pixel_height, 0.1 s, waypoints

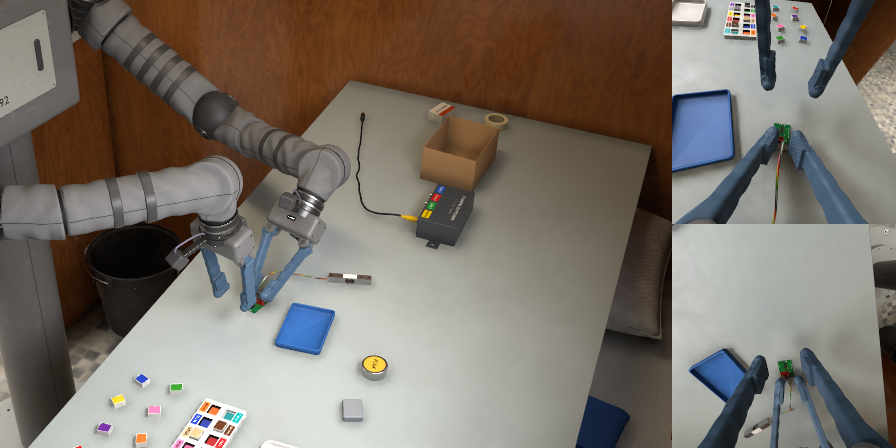R -135 1049 1249, 10 98 14, -82 0 57, 44. L -94 1090 1308, -44 66 -61, -81 0 58, 14. Camera 1113, 2 58 81, 100 -4 0

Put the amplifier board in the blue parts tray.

R241288065500499500500 L261283036499499501494
